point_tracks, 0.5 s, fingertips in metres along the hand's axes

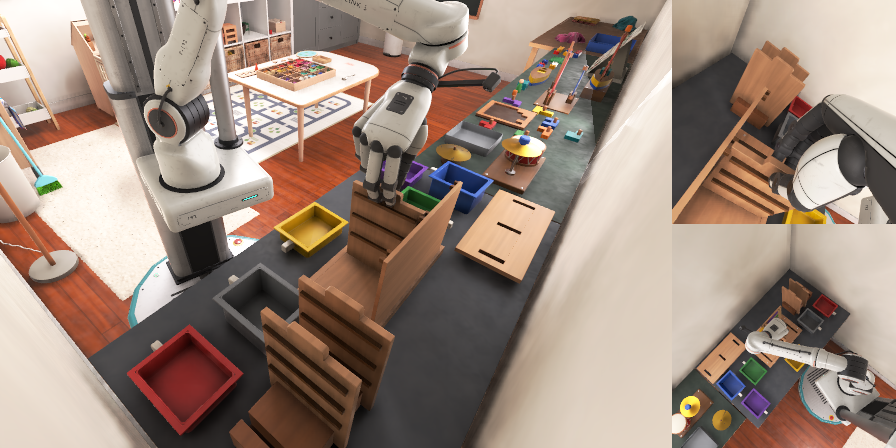R 104 -61 677, -6 77 63, -61 48 -63, 6, tips 21 54 176, 33 81 177, 9 81 177, -14 61 80, -31 59 72. Base. Camera 632, 6 -75 -66
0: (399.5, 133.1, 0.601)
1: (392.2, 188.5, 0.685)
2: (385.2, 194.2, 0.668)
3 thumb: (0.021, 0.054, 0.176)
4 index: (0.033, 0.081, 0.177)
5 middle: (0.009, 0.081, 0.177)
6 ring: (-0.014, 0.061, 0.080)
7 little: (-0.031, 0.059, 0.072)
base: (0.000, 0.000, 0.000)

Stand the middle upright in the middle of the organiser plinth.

0: (402.0, 134.7, 0.598)
1: (392.9, 190.2, 0.682)
2: (387.6, 194.7, 0.669)
3 thumb: (0.021, 0.056, 0.175)
4 index: (0.033, 0.080, 0.177)
5 middle: (0.009, 0.080, 0.177)
6 ring: (-0.014, 0.062, 0.079)
7 little: (-0.030, 0.059, 0.073)
